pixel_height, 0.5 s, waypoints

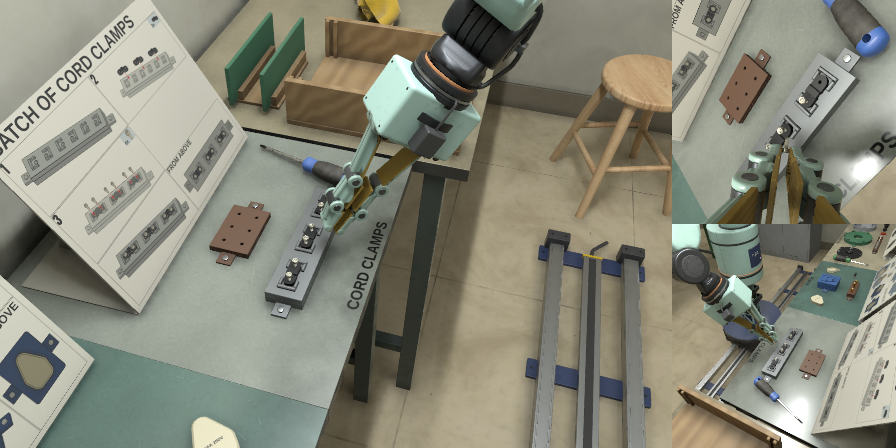R 4 647 653, -53 84 -12, 82 54 19, 7. Camera 726, 0 71 70, 100 0 0

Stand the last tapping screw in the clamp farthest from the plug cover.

R337199081440559520493
